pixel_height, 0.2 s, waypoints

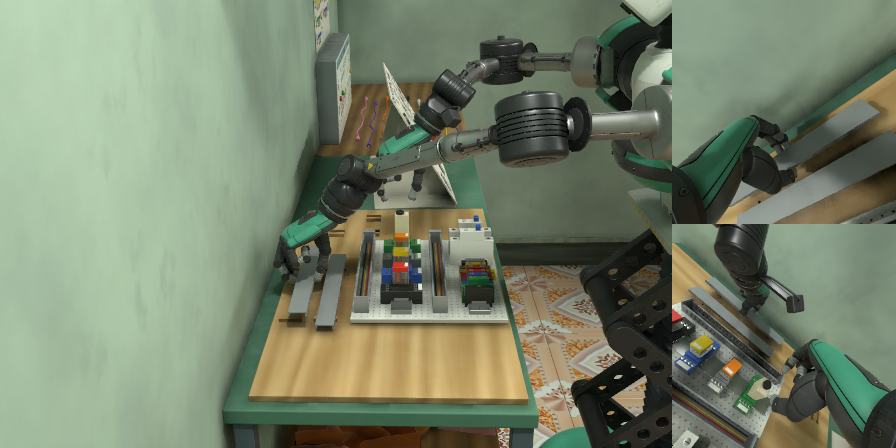R 96 518 1416, -1 100 1, -100 -1 -2, 22, tips 15 21 124, 15 73 125, 7 43 69, -10 42 59, -22 40 53. L -83 615 1276, -1 100 -1, 100 0 -8, 26, tips 15 -26 124, 23 -67 125, 6 -67 125, -10 -41 57, -22 -41 52. Base. Camera 664, -2 38 93, 100 5 0

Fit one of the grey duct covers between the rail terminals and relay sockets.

R391185151500465499501t500500500m499500504r500499506l501499505 L328247099500500500485t502479494i499511497m500510496r499499499l500500499 B500500500
